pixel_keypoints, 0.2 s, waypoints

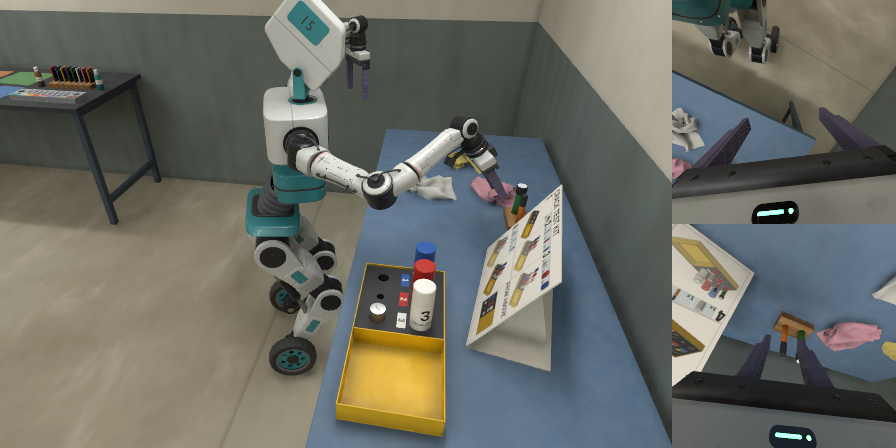R 502 -108 1415, 56 63 54, -15 -57 81, 49. L 90 -564 1923, 2 82 57, -42 -51 75, 128. Base. Camera 888, -1 -82 -57

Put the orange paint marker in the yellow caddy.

R652404502672453503661436502 L520256500 B500500500
